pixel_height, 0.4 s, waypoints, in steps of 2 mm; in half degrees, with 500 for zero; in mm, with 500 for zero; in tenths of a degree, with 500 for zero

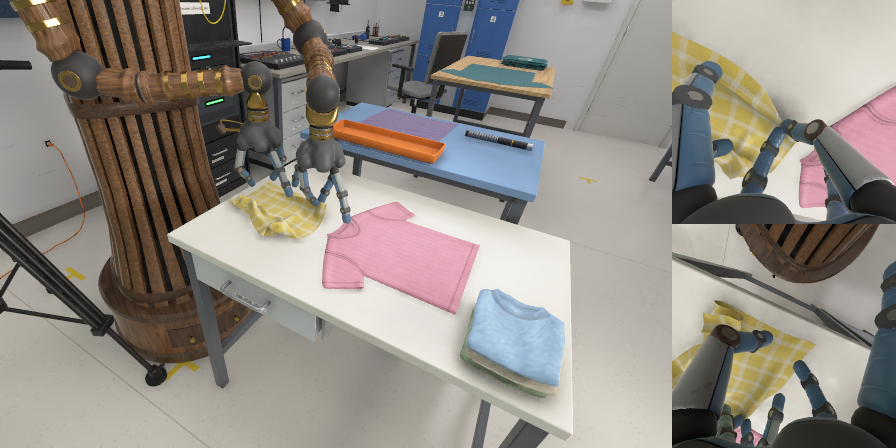R -193 487 931, 0 100 0, 77 0 64, 50, tips 0 -35 179, 146 0 157, 0 34 179, -146 0 158. L -17 487 824, 0 100 0, 76 0 64, 0, tips 0 7 179, 116 0 177, 0 -10 180, -116 0 177. Base. Camera 1231, 4 57 82, 100 -6 0

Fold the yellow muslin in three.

R264177371500500500499t500500500i500500500m500500500r501500501 L318198372t500474481i500500500m500539470r500500500 B500500500
